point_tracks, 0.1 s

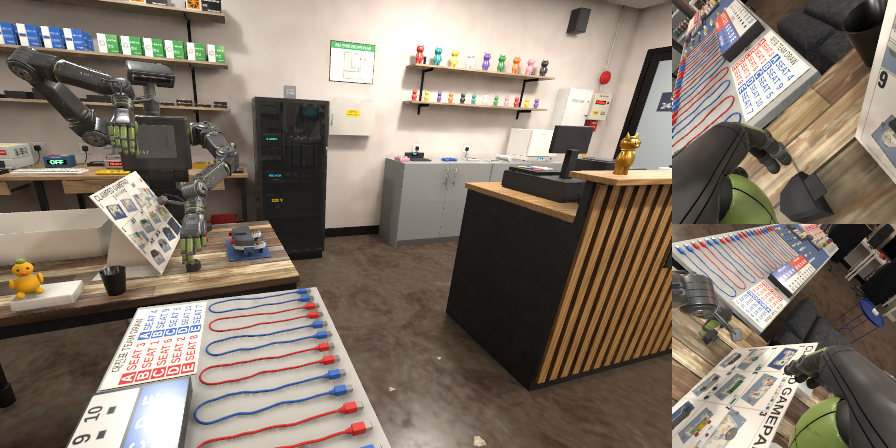R -716 -263 1105, -4 95 32, 41 31 -86, 96, tips 15 -12 123, 21 106 124, 4 106 125, -13 107 122, -28 104 102. L -479 105 1039, -4 94 33, -24 -32 91, 60, tips 15 -9 125, 23 -84 126, 6 -84 125, -10 -40 66, -22 -39 60. Base. Camera 1244, 4 -95 -32
0: (125.6, 112.0, 1.066)
1: (133.8, 146.4, 1.155)
2: (129.0, 150.0, 1.055)
3: (0.015, -0.012, 0.123)
4: (0.021, 0.106, 0.124)
5: (0.004, 0.106, 0.125)
6: (-0.013, 0.107, 0.122)
7: (-0.028, 0.104, 0.102)
10: (186.0, 220.3, 1.000)
11: (192.3, 249.8, 1.076)
12: (188.0, 259.9, 1.003)
13: (0.015, -0.009, 0.125)
14: (0.023, -0.084, 0.126)
15: (0.006, -0.084, 0.125)
16: (-0.010, -0.040, 0.066)
17: (-0.022, -0.039, 0.060)
base: (0.000, 0.000, 0.000)

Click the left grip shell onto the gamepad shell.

0: (125.5, 112.0, 1.066)
1: (133.7, 146.4, 1.155)
2: (128.9, 150.0, 1.055)
10: (186.0, 220.4, 1.000)
11: (192.4, 249.9, 1.076)
12: (187.8, 260.1, 1.003)
14: (0.023, -0.085, 0.126)
16: (-0.010, -0.040, 0.067)
17: (-0.021, -0.039, 0.060)
